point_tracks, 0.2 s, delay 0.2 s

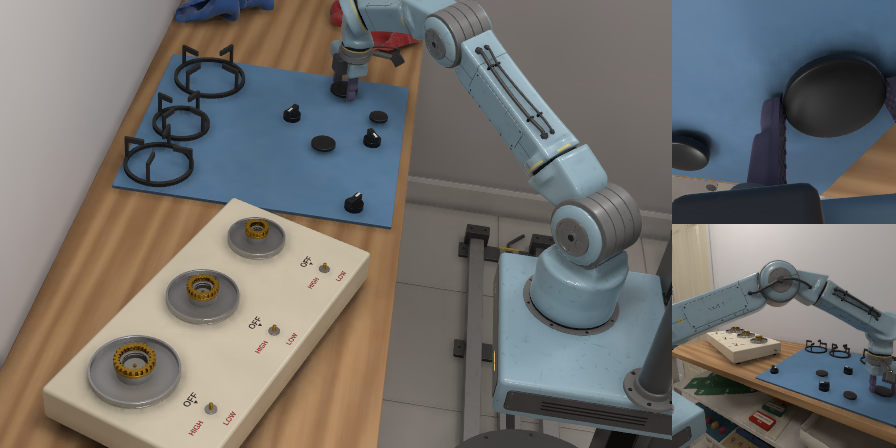R 29 -274 2255, -11 76 64, -39 -62 67, 58. Base. Camera 1252, 9 -76 -64
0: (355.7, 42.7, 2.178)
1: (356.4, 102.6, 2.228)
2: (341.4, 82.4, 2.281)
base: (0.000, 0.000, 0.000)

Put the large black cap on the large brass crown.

0: (351.2, 38.0, 2.134)
1: (351.6, 98.6, 2.186)
2: (337.1, 79.1, 2.236)
